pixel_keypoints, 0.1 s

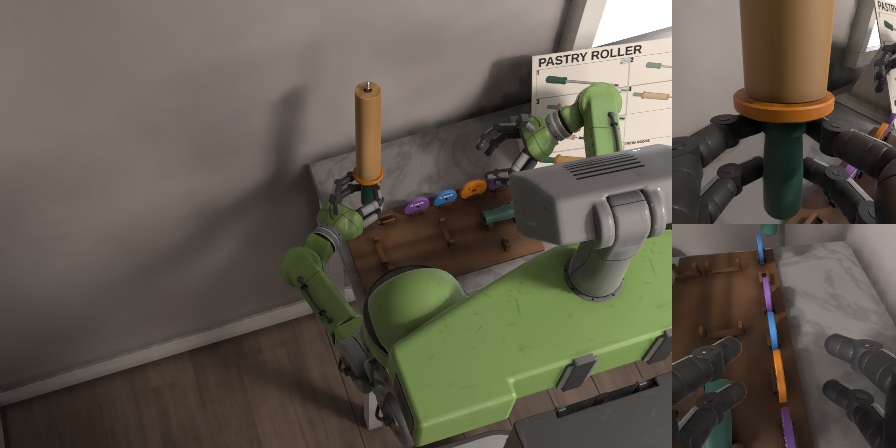R 327 -130 1887, -75 42 50, -16 -86 48, 57, tips 18 -37 146, 18 36 147, -18 37 146, -18 -37 146. L 66 -79 1864, 52 -66 54, 85 38 -35, 22, tips 18 19 145, 18 -19 146, -18 -19 146, -18 19 146. Base. Camera 1710, -3 -50 -87

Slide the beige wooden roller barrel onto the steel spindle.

R707364513668433514656394513t500500500i500500500m500500500 L501499500536446501525439498t500470483i500542476m500541476r500458474 B500500500
